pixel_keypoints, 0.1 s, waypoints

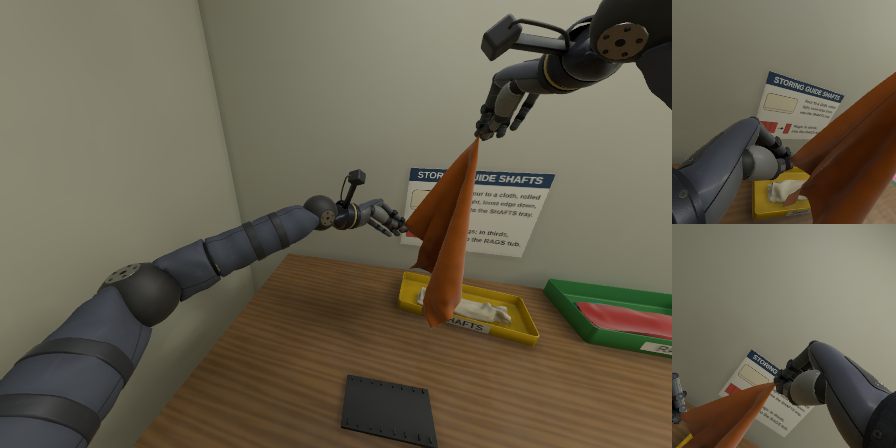R 267 -165 401, 5 51 86, 12 -85 51, 0, tips 13 45 124, 22 52 126, 4 49 125, -12 47 122, -28 49 109. L 165 5 555, 86 50 10, -23 56 -80, 0, tips 14 -43 125, 22 -50 126, 5 -46 125, -12 -47 122, -28 -49 109. Base. Head 0 25. Camera 1400, 0 -91 -42

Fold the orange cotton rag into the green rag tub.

R677249539635367525631357526t503514494i499489496m500496498r500501500l500500500 L497430411533485460534474470t502483494i498511496m500502499r500500500l500500500 B500500500 E500500
